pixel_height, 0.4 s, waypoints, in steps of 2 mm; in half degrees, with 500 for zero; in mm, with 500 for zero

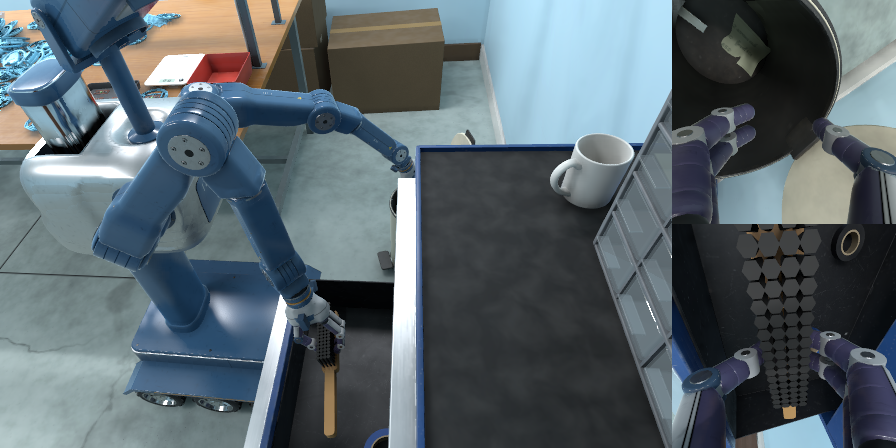R -115 890 451, 26 93 -24, 96 -26 1, 27, tips 0 -21 145, 12 22 146, -12 23 146. L 206 1125 1172, 46 88 12, 57 -39 73, 55, tips 0 37 146, 12 -36 147, -12 -36 147. Camera 1510, -8 74 67, 99 10 0

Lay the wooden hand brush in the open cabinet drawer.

R332366255500500507485t500516494i500486495m500489497 L423188192500500500501t500500500i500500500m500500500
